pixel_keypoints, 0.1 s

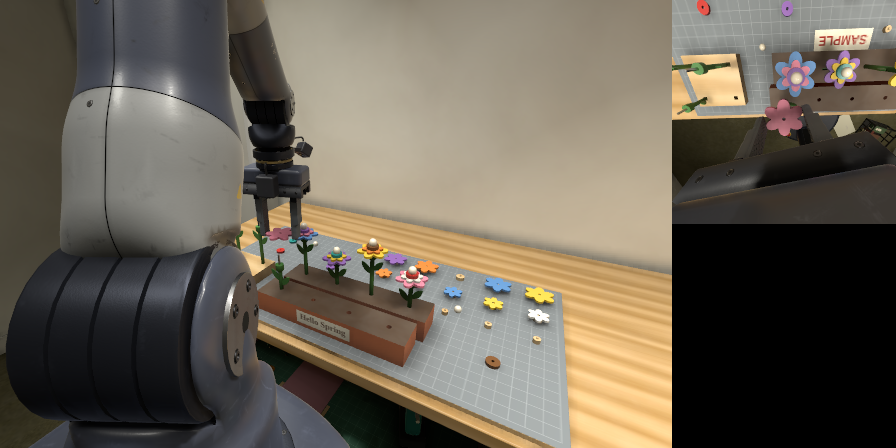R -104 12 619, 1 92 39, 96 9 -25, 52. Base. Camera 421, -1 -92 -39

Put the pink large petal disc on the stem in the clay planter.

R438416497428507496460513498
